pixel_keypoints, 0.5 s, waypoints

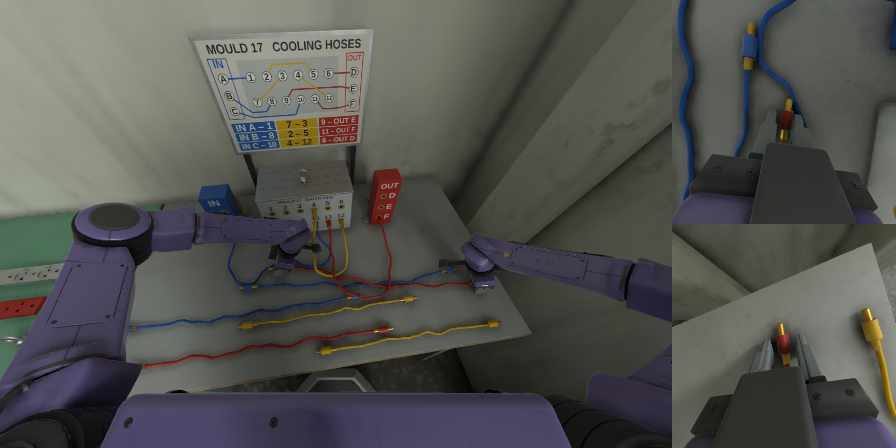R 443 188 704, 39 58 71, -5 79 -61, 34. L -188 146 738, -39 58 71, -4 -79 62, 23. Base. Head 0 52. Camera 1537, 0 -62 -79

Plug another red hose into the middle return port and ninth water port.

R640555491637577479640586508 L451533483443557476443565494 B500500500 E501499
